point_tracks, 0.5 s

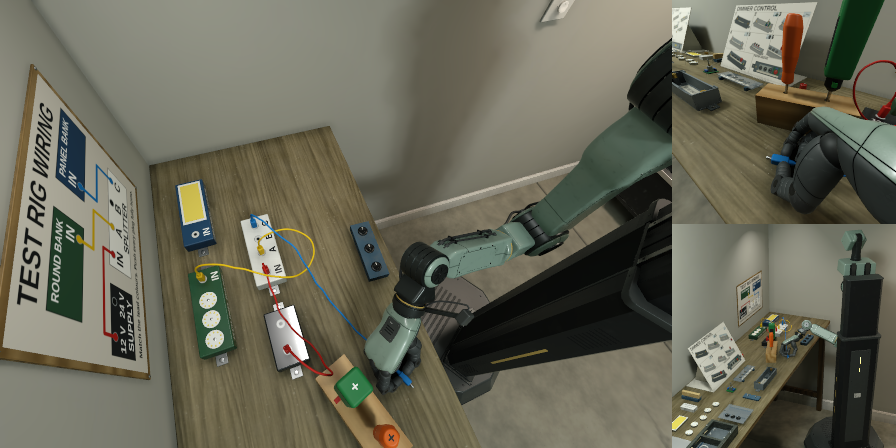R 137 324 677, 26 78 57, -80 50 -33, 0, tips 23 41 127, 26 68 130, 8 52 86, -13 49 76. Base. Camera 738, 5 -49 -87
0: (391.1, 344.6, 0.608)
1: (403.4, 373.4, 0.680)
2: (396.5, 379.8, 0.673)
3: (0.023, 0.041, 0.127)
4: (0.026, 0.068, 0.130)
5: (0.008, 0.052, 0.086)
6: (-0.013, 0.049, 0.076)
base: (0.000, 0.000, 0.000)

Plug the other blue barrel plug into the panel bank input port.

0: (398.5, 335.0, 0.580)
1: (405.5, 364.5, 0.657)
2: (398.7, 371.0, 0.650)
3: (0.023, 0.047, 0.126)
4: (0.026, 0.060, 0.127)
5: (0.008, 0.052, 0.078)
6: (-0.013, 0.050, 0.070)
